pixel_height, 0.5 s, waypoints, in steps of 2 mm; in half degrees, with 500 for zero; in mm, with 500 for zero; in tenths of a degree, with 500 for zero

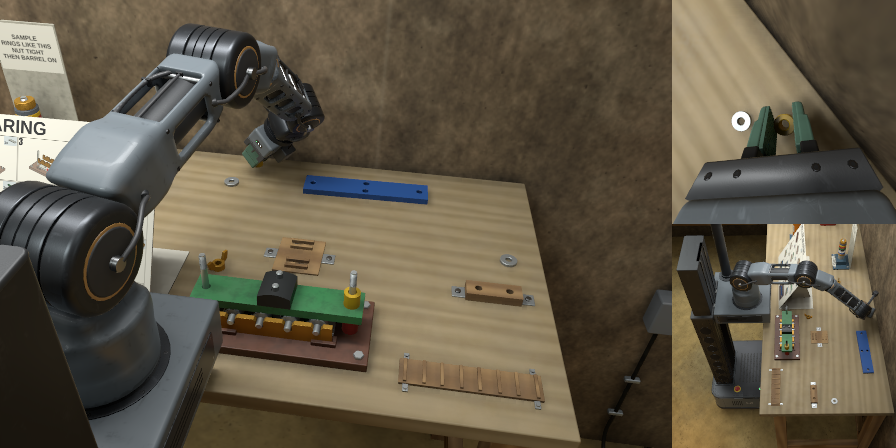R -144 630 1073, -51 76 39, 60 -1 80, 23. Base. Camera 1522, 2 60 80, 100 -3 0

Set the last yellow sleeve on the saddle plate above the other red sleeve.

R237175474500440500492 B500500500
